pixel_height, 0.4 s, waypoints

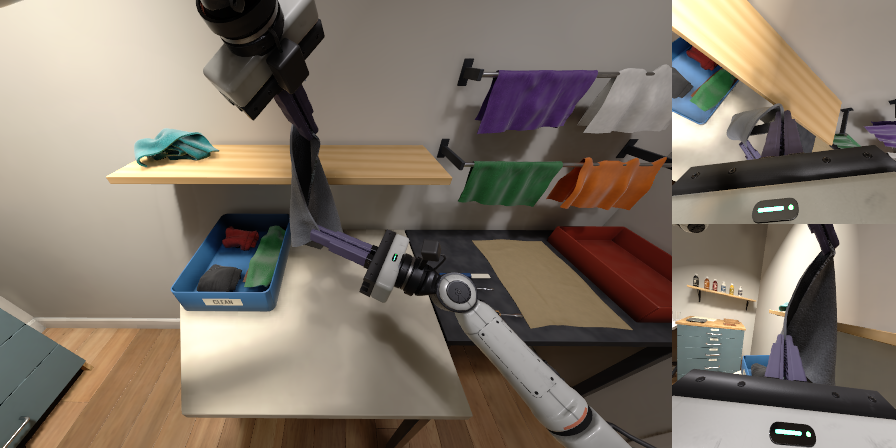R -35 289 340, -89 -13 43, 44 -4 90, 3. L -48 105 400, 19 73 66, 64 -60 48, 3. Base. Head 0 38. Camera 576, 0 61 79, 100 0 0

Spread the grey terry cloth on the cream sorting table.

R318234284500500499497 L305130466490494472498
